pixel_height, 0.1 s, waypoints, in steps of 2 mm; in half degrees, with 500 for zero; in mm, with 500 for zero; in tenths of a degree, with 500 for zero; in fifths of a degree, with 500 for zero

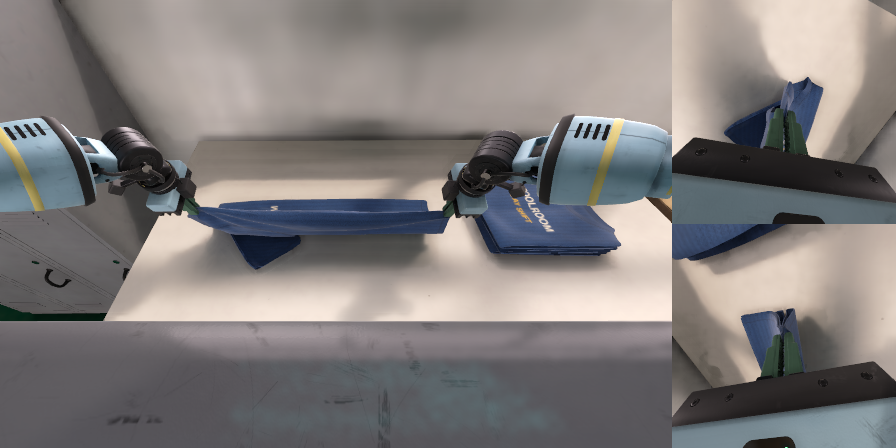R 280 489 425, 0 97 26, -1 26 -97, 4. L -354 485 428, 0 97 25, -1 -25 97, 4. Base. Head 0 52. Camera 1431, 0 79 62, 100 0 0

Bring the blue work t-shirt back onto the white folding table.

R449218468499500500499 L192217467499500500496 B500500500 E497501
